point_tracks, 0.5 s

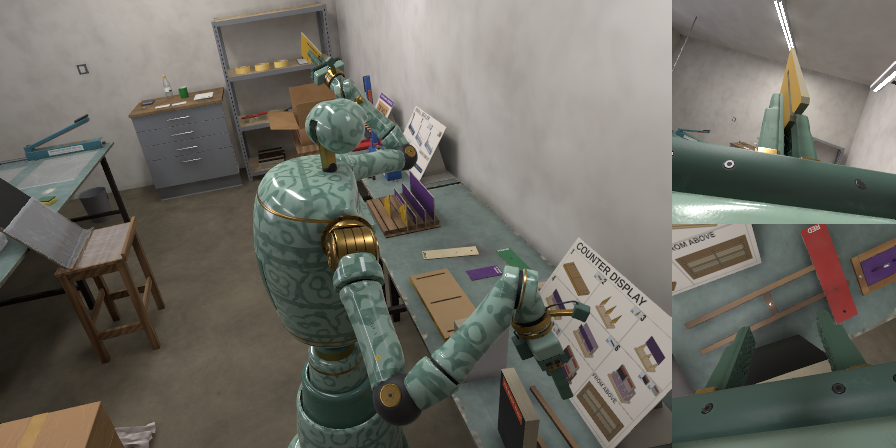R 420 295 874, 46 86 24, -7 30 -95, 60. L -84 -597 1617, -57 -75 34, 82 -49 31, 3. Base. Camera 933, -13 -87 -48
0: (534.1, 328.1, 0.846)
1: (548.9, 366.4, 0.913)
2: (565.4, 392.6, 0.836)
10: (330.5, 74.5, 1.577)
11: (313.8, 51.3, 1.621)
12: (308.3, 53.8, 1.614)
base: (0.000, 0.000, 0.000)

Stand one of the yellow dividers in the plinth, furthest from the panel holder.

10: (347.4, 72.3, 1.543)
11: (337.0, 43.1, 1.577)
12: (331.7, 45.7, 1.579)
